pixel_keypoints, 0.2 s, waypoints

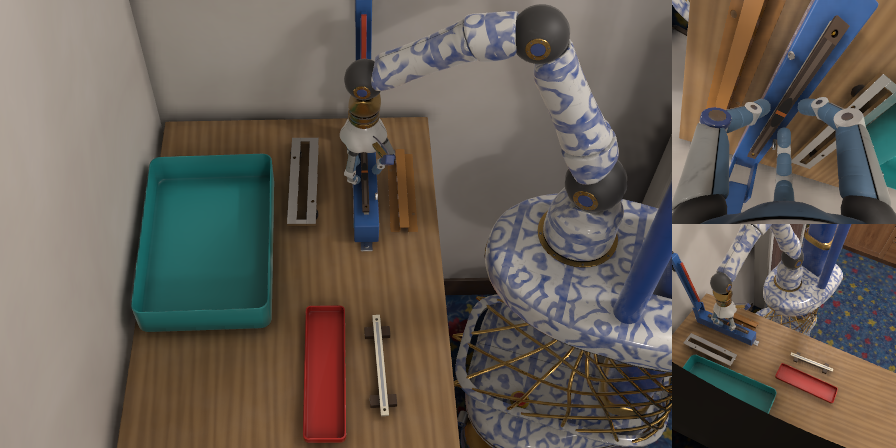R 55 -114 1789, 1 60 80, -100 1 1, 37, tips 0 -27 147, 23 14 147, -23 13 147. Camera 1448, -2 -60 -80

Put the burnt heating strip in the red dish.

R526359502542417502511418502t500500500i500500500m500500500
